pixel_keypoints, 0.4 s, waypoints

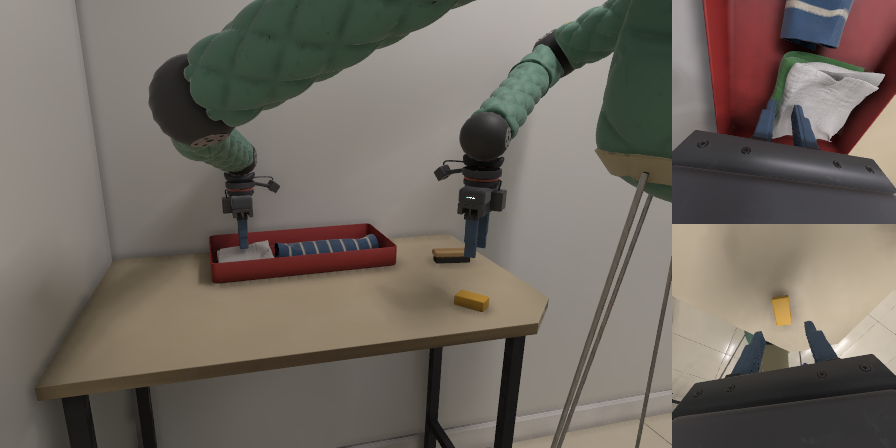R 269 42 906, 0 96 28, 54 -24 81, 56. L -229 45 1162, 1 97 23, 25 22 -94, 23. Base. Camera 417, 0 -96 -28

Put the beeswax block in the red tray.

R643440500631540500643523500 L403450498408526497406517503 B500500500
